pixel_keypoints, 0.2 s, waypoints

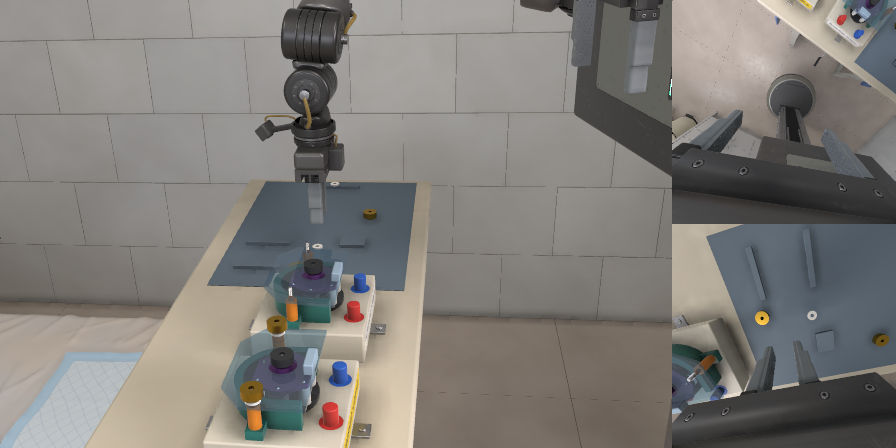R -29 -20 1305, 4 91 42, 14 -42 90, 26. L 292 -169 862, 4 91 42, -18 -41 90, 110. Base. Camera 623, -4 -91 -42

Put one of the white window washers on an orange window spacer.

R475388536477496535482480534 L779115500 B500500500
